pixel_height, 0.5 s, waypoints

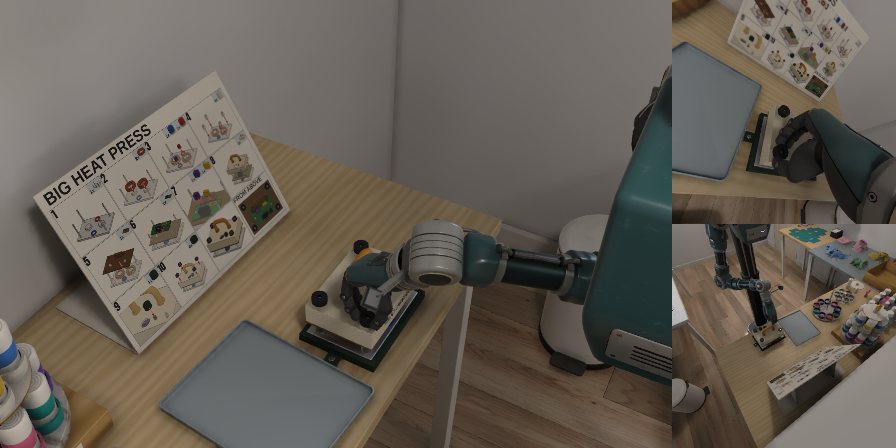R 40 927 830, -1 100 0, -70 -1 72, 20, tips 15 30 124, 24 63 125, 4 67 125, -10 43 56, -22 42 51. Base. Camera 1024, -1 66 75, 100 1 0

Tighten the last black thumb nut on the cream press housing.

R367299132500500500521t500489500i500511500m502508500r500498505l500498504 B500500500
